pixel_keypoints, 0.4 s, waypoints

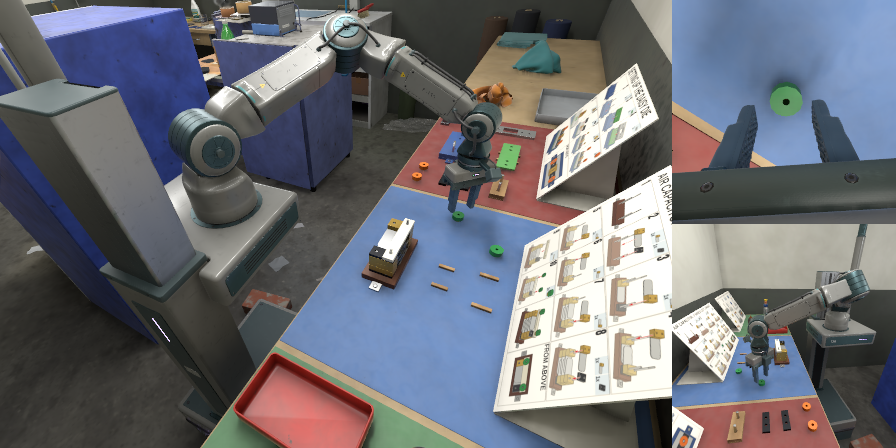R 326 -50 852, 5 76 65, -96 22 -17, 44. Base. Camera 588, -5 -75 -66

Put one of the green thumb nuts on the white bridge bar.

R629427525631480523609488523 B500500500
